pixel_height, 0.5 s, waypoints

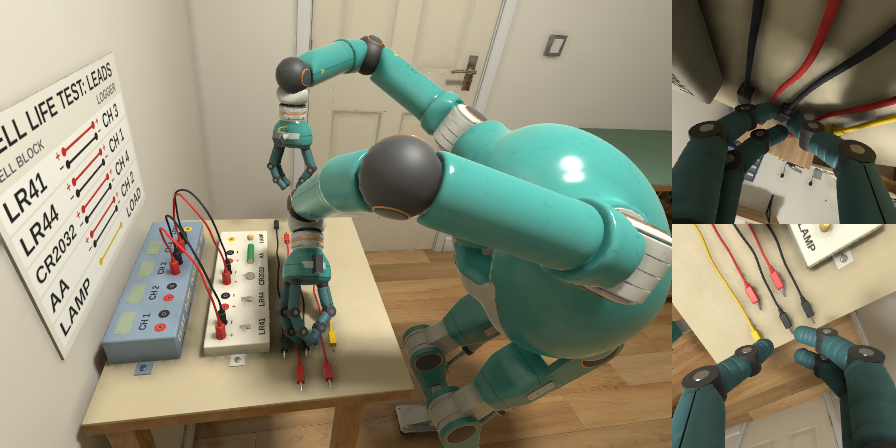R -69 406 778, 2 99 -13, -96 6 27, 18, tips 0 -18 145, 12 17 147, -12 17 147. L -4 507 421, 9 66 -75, 86 32 39, 2, tips 0 11 145, 12 -14 147, -12 -3 147. Base. Camera 526, 5 55 83, 100 -8 0

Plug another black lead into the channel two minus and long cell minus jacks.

R291182120499501500499t500500500i500500500m500500500 L307335016501500500498t500468480i500527487m500523485 B500500500
